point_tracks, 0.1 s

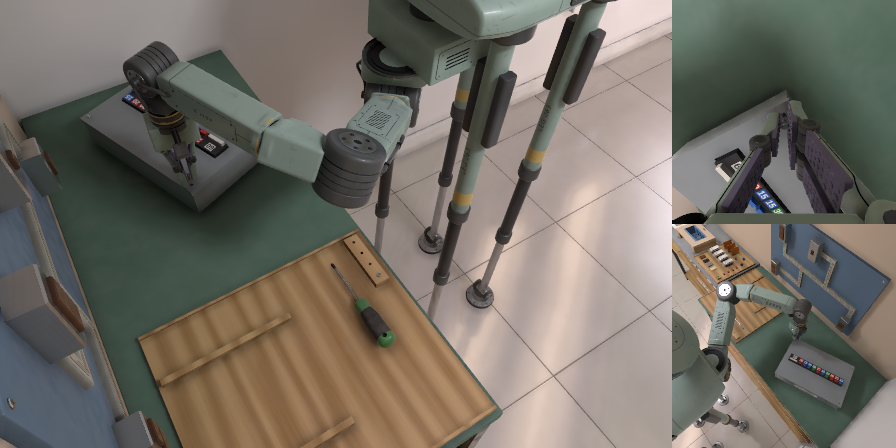R -293 -102 1083, 1 60 80, -92 33 -23, 7. Base. Camera 923, -1 -60 -80
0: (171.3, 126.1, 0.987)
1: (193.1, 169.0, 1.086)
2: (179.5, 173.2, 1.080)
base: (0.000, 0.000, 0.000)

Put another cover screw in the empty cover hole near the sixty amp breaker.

0: (172.0, 128.6, 0.992)
1: (191.9, 171.6, 1.090)
2: (182.1, 174.7, 1.086)
